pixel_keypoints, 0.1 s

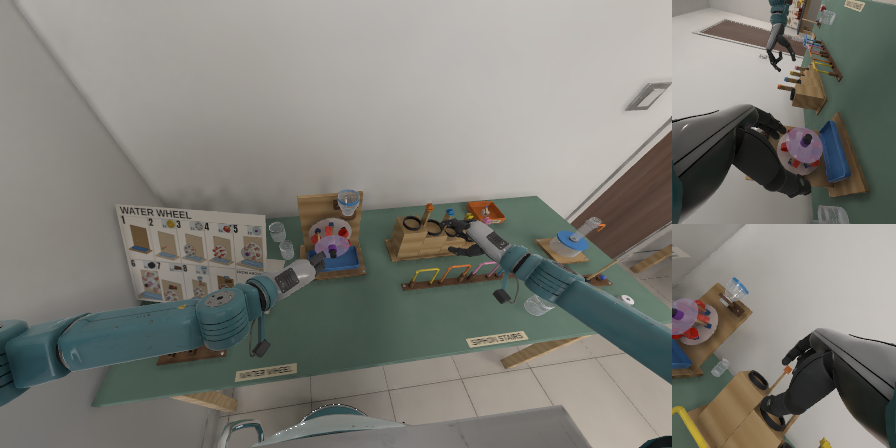R 307 35 612, -38 6 92, -37 -92 -9, 38, tips 15 10 124, 15 83 125, 7 44 74. L -80 114 545, -3 5 100, -86 51 -5, 79, tips 16 -1 125, 21 -95 126, 4 -96 125. Base. Head -6 46. Camera 1446, 0 -69 -72

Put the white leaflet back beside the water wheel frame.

R655517500t500500500i500500500m500500500 L457564483446571478473541491t500489500i500511500m500512500 B500500500
